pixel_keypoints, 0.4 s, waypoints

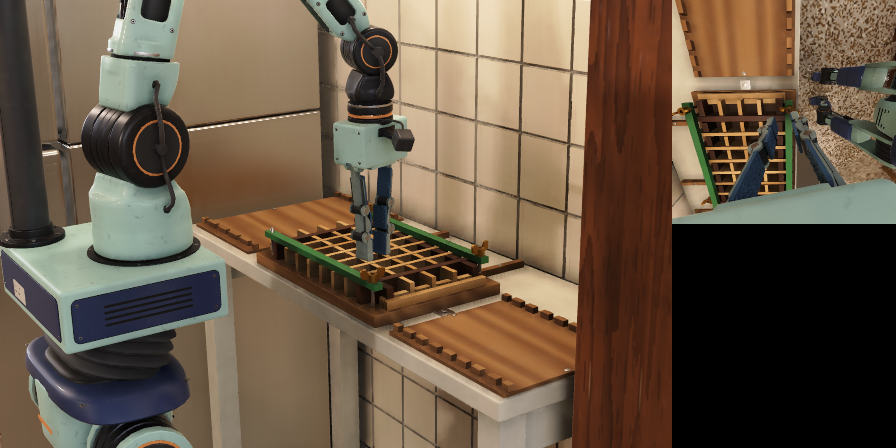R 54 27 1557, 3 96 29, -69 23 -69, 25. Base. Camera 590, -3 -96 -29

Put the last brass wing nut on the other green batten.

R540378570545484571538496567
